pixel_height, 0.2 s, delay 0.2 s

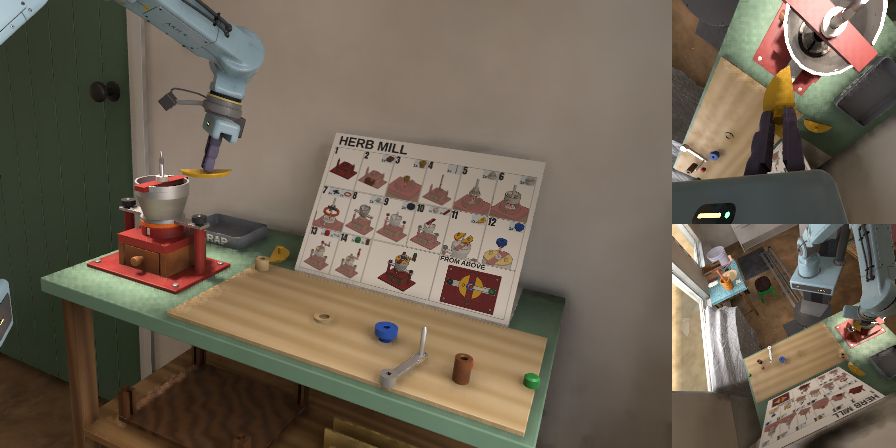R -217 209 975, -23 97 -10, -38 0 92, 11. Base. Camera 429, 2 30 95, 100 -7 0

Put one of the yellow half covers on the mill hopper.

R184157223499443500489 B500500500
